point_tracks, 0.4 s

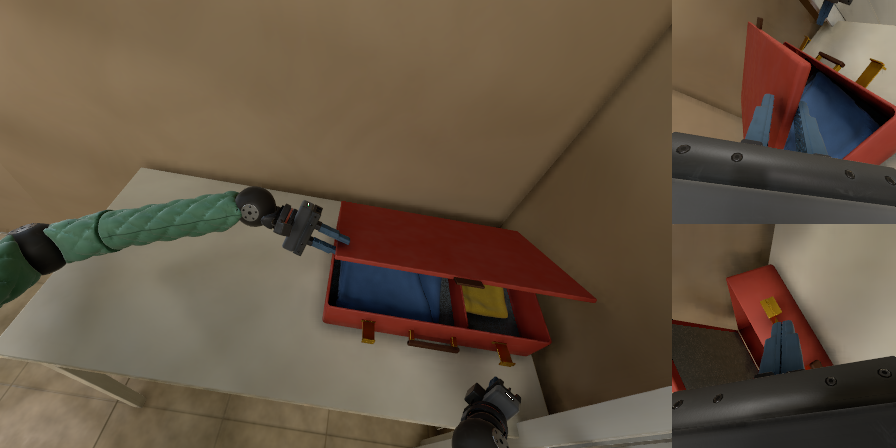R 355 356 676, 56 -8 83, -47 79 40, 0. L 12 49 689, 90 42 13, -43 82 37, 24. Base. Camera 799, 12 -64 -76
0: (487.0, 416.3, 0.577)
1: (498.1, 381.0, 0.672)
2: (491.9, 386.2, 0.680)
10: (291.6, 222.5, 0.673)
11: (336.2, 252.2, 0.697)
12: (344.7, 236.8, 0.681)
base: (0.000, 0.000, 0.000)

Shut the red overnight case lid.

0: (487.0, 416.2, 0.577)
1: (498.8, 380.3, 0.671)
2: (491.2, 386.8, 0.681)
10: (291.0, 240.1, 0.686)
11: (332.5, 268.8, 0.722)
12: (341.8, 256.8, 0.700)
